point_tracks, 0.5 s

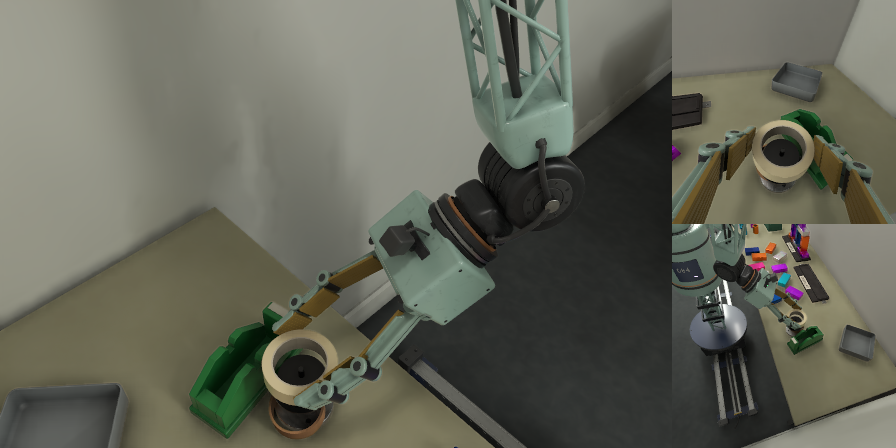R -39 164 716, -72 63 31, -31 -68 67, 92. Camera 742, 0 -70 -71
0: (375.0, 299.0, 0.679)
1: (316.1, 396.3, 0.678)
2: (291.2, 320.3, 0.753)

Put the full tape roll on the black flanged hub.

0: (375.0, 303.9, 0.687)
1: (316.6, 399.3, 0.687)
2: (292.2, 325.5, 0.760)
